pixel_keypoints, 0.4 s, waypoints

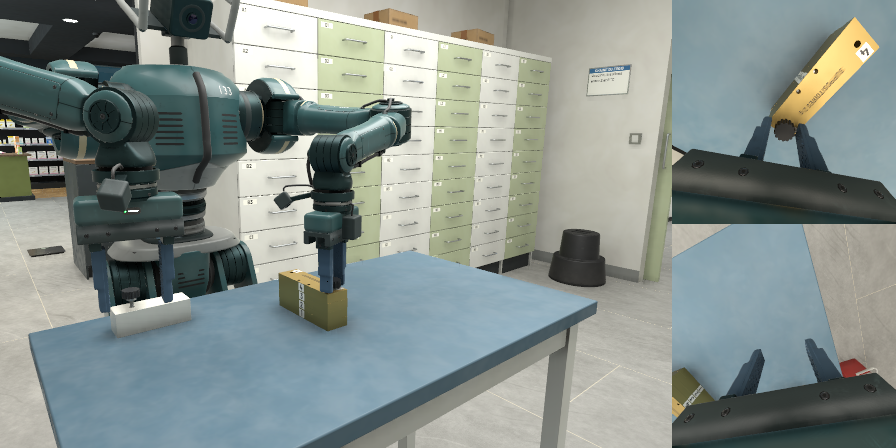R -239 86 550, -1 98 19, -87 9 -48, 58. L -6 95 762, 0 98 19, 44 -17 88, 35. Base. Camera 320, 0 -98 -19

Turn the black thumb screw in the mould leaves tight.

R293457499 L496477500491577501501591499 B500500500
